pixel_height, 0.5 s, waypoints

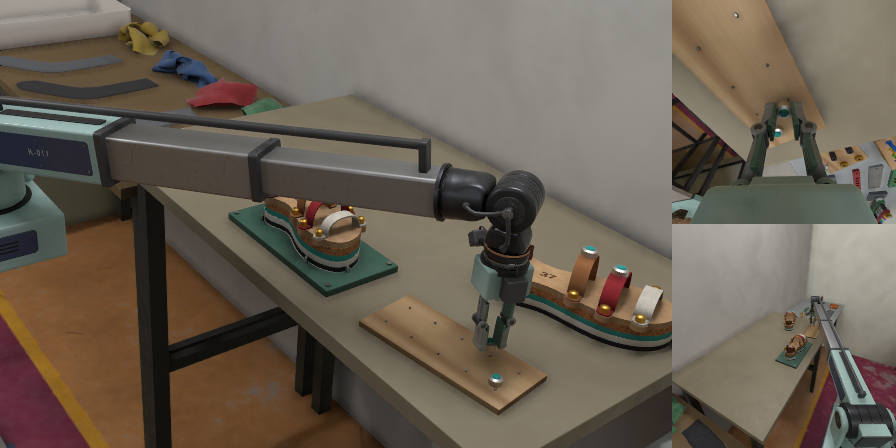R 282 745 1039, 0 100 -1, 96 0 29, 20. Base. Camera 795, 3 48 88, 100 -7 0

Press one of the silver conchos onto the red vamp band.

R401240119500509500480 B500500500
